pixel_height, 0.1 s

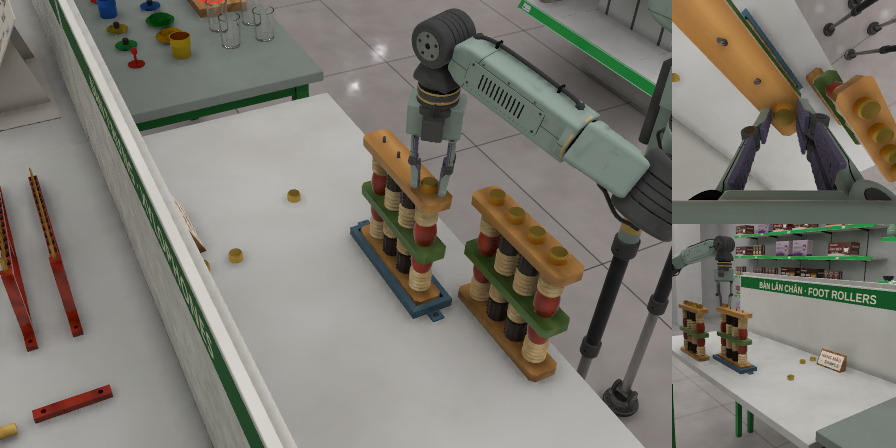R 154 753 1012, 0 100 0, 97 0 -23, 32. Base. Camera 1021, 0 64 77, 100 0 0

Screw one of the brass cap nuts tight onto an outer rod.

R429177268500446500500 B500500500
